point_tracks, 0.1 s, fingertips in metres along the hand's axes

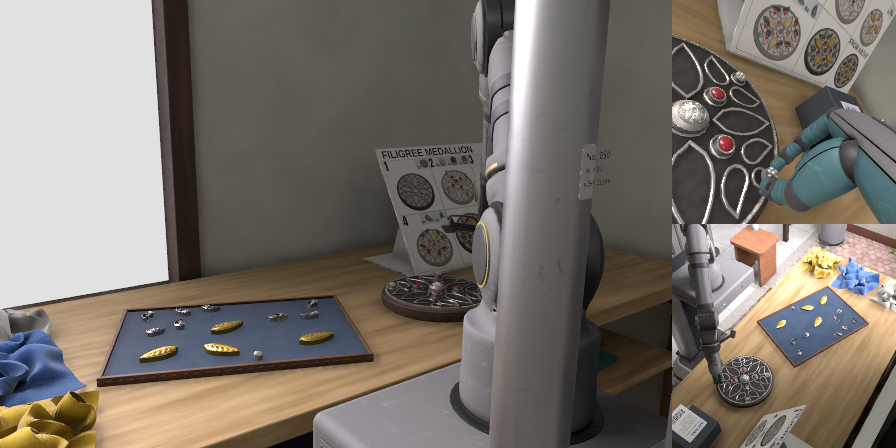R 272 104 1072, 0 97 23, 26 -22 94, 4, tips 13 26 104, 14 48 105, 5 37 60. Base. Camera 373, 0 -98 -21
0: (487.4, 216.0, 1.045)
1: (483.6, 282.1, 1.061)
2: (483.9, 278.0, 1.083)
3 thumb: (0.013, 0.026, 0.104)
4 index: (0.014, 0.048, 0.105)
5 middle: (0.005, 0.037, 0.060)
base: (0.000, 0.000, 0.000)

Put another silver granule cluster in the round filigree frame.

0: (487.2, 216.9, 1.045)
1: (483.5, 282.7, 1.063)
2: (483.7, 279.2, 1.082)
3 thumb: (0.014, 0.029, 0.104)
4 index: (0.013, 0.046, 0.104)
